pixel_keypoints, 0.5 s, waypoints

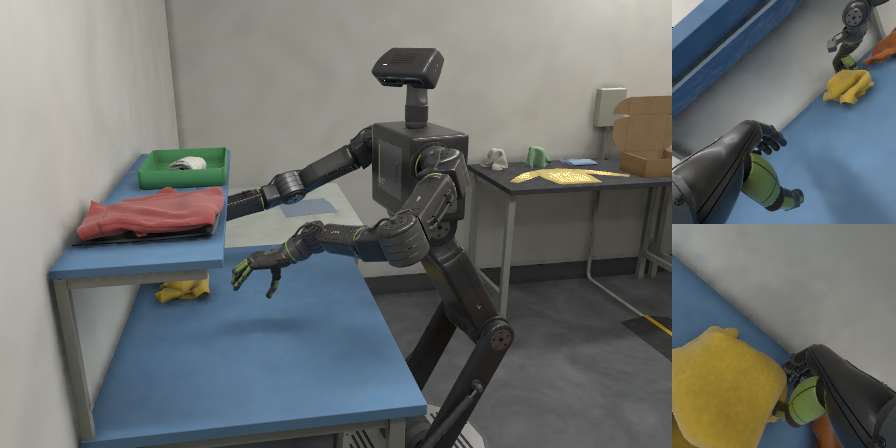R -521 173 1837, -4 95 31, -97 4 -23, 29, tips 15 25 124, 21 69 125, 4 70 125, -13 67 122, -28 69 109. L -210 165 1508, -34 89 32, 94 34 6, 67, tips 15 -6 124, 21 -88 125, 4 -88 125, -12 -89 122, -27 -89 109. Base. Camera 1574, -1 -95 -31

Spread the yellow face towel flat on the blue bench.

R332528501337582499331583502t501518496i499488498m501492498r500493500l500494500 L432533500435603500400585500t500500500i500500500m500500500r500500500l499498499
